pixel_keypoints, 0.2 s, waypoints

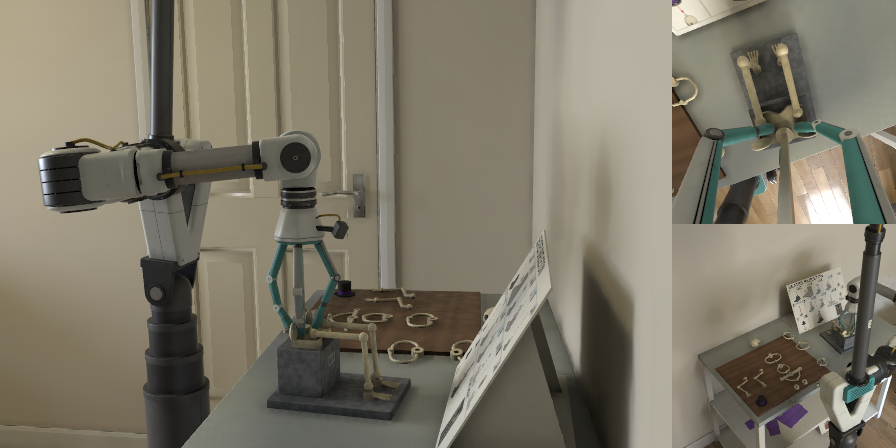R -57 172 1257, 2 99 15, -89 9 -45, 36, tips 0 -23 199, 22 12 200, -21 12 199. Camera 485, -3 -99 -16

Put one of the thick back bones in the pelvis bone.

R464512495481612496449620494t500495500i502503500m499500500
